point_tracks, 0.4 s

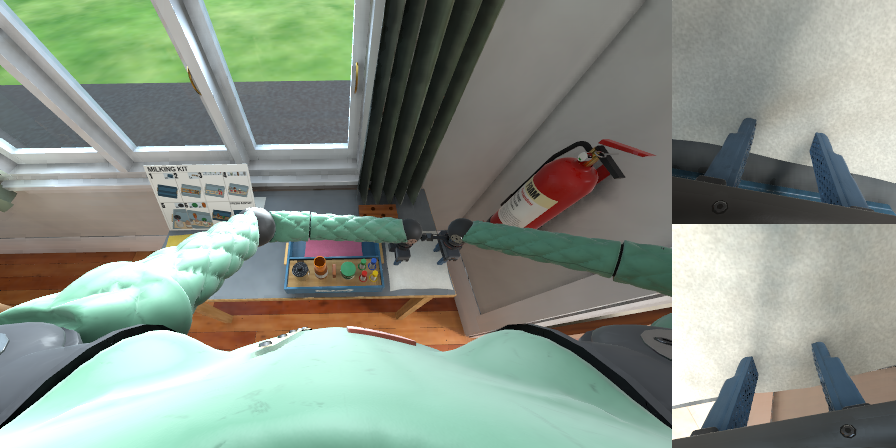R 432 136 946, 0 54 84, -1 -84 54, 49. L 251 137 945, 0 54 84, 1 84 -54, 49. Base. Head 0 57. Camera 901, 0 -53 -85
0: (449.7, 241.9, 0.845)
1: (439.6, 262.8, 0.927)
2: (435.4, 247.8, 0.964)
10: (401.4, 242.3, 0.844)
11: (395.7, 263.2, 0.926)
12: (393.2, 248.1, 0.964)
base: (0.000, 0.000, 0.000)
head: (-0.001, 0.999)

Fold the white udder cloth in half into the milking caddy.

0: (448.9, 242.5, 0.851)
1: (438.9, 263.2, 0.933)
2: (434.7, 248.2, 0.970)
10: (400.9, 243.3, 0.850)
11: (395.2, 264.0, 0.932)
12: (392.8, 249.0, 0.969)
head: (0.000, 0.999)
